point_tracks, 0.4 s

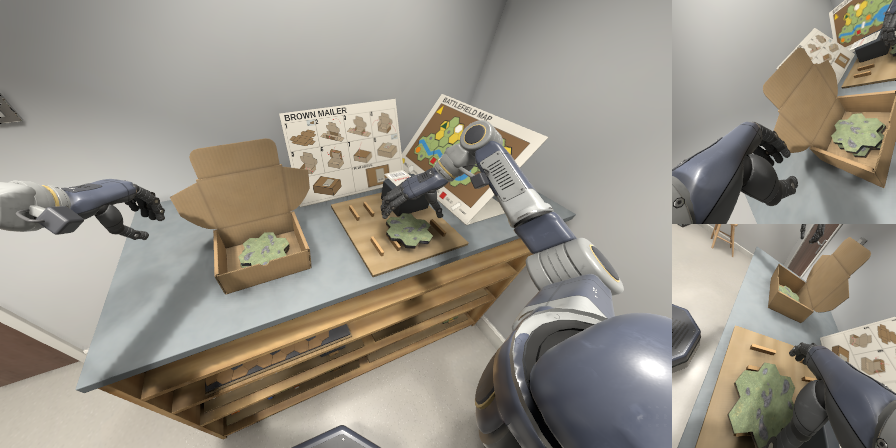R 208 -21 665, 2 73 68, -100 -1 4, 96, tips 15 -26 114, 21 121 114, 4 121 116, -12 122 112, -28 118 92. L -367 1 476, 6 53 84, -23 83 -51, 28, tips 15 -25 124, 21 -69 125, 4 -68 125, -12 -69 121, -27 -71 109. Base. Head -19 43. Camera 1379, 0 -73 -68
0: (420.4, 177.7, 0.583)
1: (432.4, 215.6, 0.662)
2: (389.5, 215.4, 0.667)
3: (0.015, -0.026, 0.114)
4: (0.021, 0.121, 0.114)
5: (0.004, 0.121, 0.116)
6: (-0.012, 0.122, 0.112)
7: (-0.028, 0.118, 0.092)
10: (93.1, 182.1, 0.375)
11: (140.2, 233.9, 0.464)
12: (155.3, 213.6, 0.488)
13: (0.015, -0.025, 0.124)
14: (0.021, -0.069, 0.125)
15: (0.004, -0.068, 0.125)
16: (-0.012, -0.069, 0.121)
17: (-0.027, -0.071, 0.109)
base: (0.000, 0.000, 0.000)
head: (-0.340, 0.746)

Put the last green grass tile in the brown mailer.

0: (417.2, 190.3, 0.608)
1: (429.2, 225.2, 0.687)
2: (387.9, 225.0, 0.692)
3: (0.015, -0.028, 0.114)
4: (0.021, 0.121, 0.115)
6: (-0.012, 0.122, 0.113)
10: (93.0, 182.1, 0.374)
11: (140.1, 233.9, 0.464)
12: (155.2, 213.6, 0.488)
13: (0.015, -0.026, 0.124)
14: (0.021, -0.068, 0.125)
16: (-0.013, -0.069, 0.121)
head: (-0.338, 0.746)
